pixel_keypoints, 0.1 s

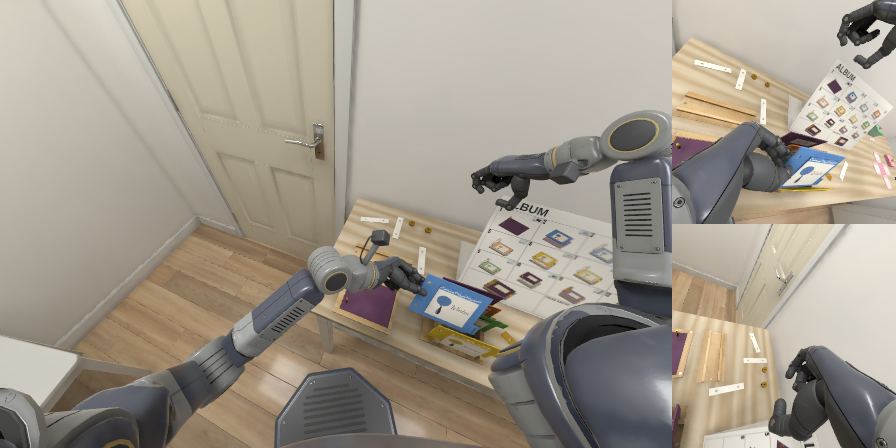R 360 -58 531, 0 63 77, -54 -65 54, 19, tips 17 23 106, 17 70 107, 6 44 74, -10 40 66, -21 39 60. L 193 148 508, 81 58 2, -27 40 -88, 0, tips 15 -42 124, 23 -55 125, 6 -54 125, -10 -42 56, -22 -41 51. Base. Camera 675, 0 -63 -77

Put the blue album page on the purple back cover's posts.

R682396500658470496642454503t500501500i500500500m500500500r500500500l500500501 L532543526573594522572588523t501488495i498506498m500506497r500500500l501500501 B500500500
